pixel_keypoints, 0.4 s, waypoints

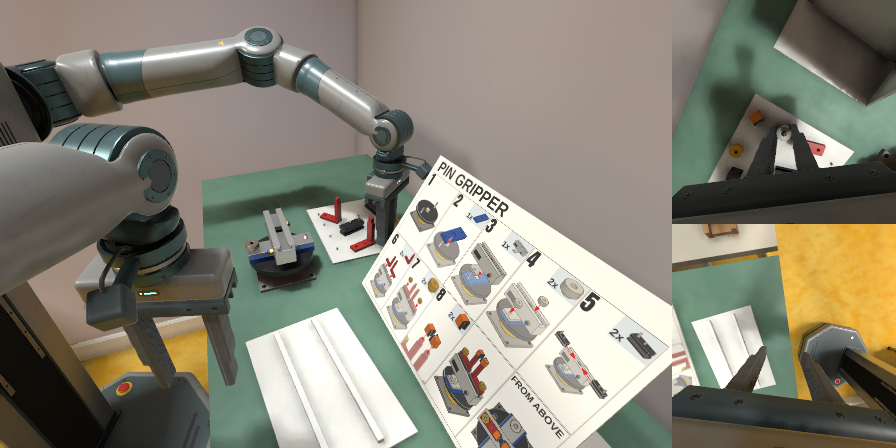R -163 174 421, 3 83 55, -100 4 -1, 64. L 118 30 855, 3 84 55, -54 47 -70, 25. Base. Camera 519, -3 -84 -55

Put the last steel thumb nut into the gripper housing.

R333610500 L542380410541461425541455410 B500500500
